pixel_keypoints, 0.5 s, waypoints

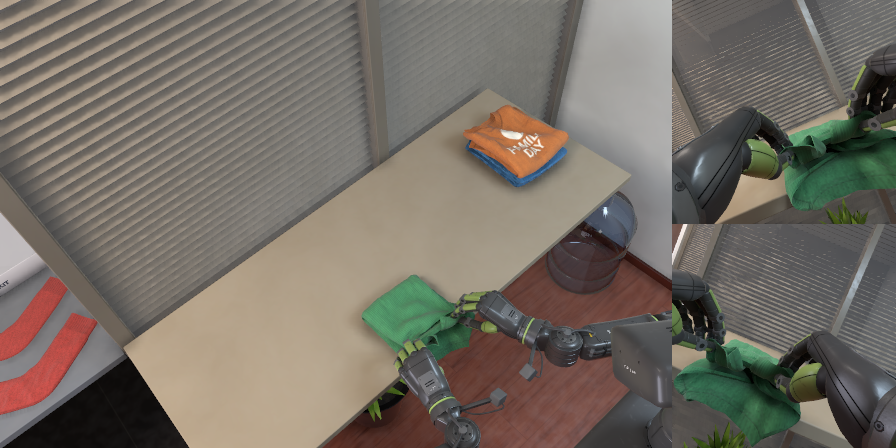R 274 206 1364, -63 19 76, -52 -83 -22, 0, tips 16 43 122, 22 58 126, 4 57 125, -13 51 122, -27 54 110. L 175 270 1325, -11 -20 97, 51 83 23, 0, tips 17 -43 122, 21 -58 125, 4 -56 125, -12 -51 122, -28 -53 110. Base. Camera 1290, -12 -60 -79

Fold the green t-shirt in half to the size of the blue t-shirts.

R661610490620628491615616492t500508497i499491497m500498499r500500500l500500500 L586701490576676491572665492t500492497i500509497m499502499r500500500l500500500
